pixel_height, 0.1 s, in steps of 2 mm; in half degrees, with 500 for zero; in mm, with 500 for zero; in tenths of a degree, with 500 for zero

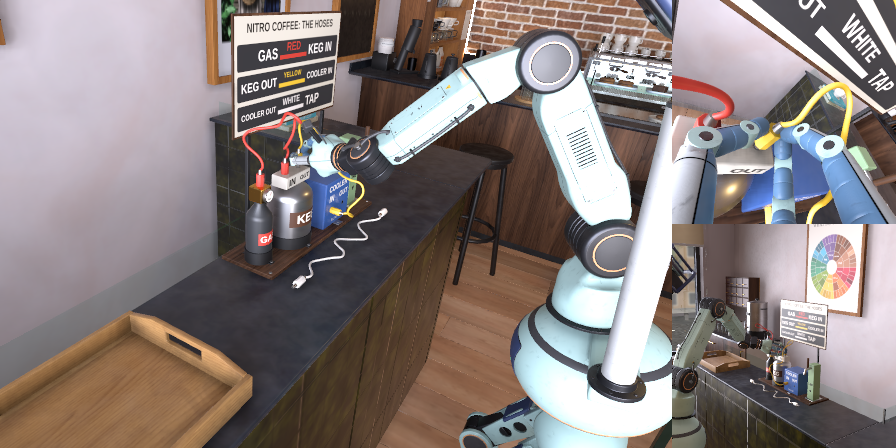R -40 387 1090, -55 27 79, 79 -15 60, 8, tips 0 -25 146, 5 2 147, -5 2 147. Base. Camera 1538, 4 46 89, 100 -9 0

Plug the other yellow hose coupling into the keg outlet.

R303153574500500499517t500525488i468483471m532482471
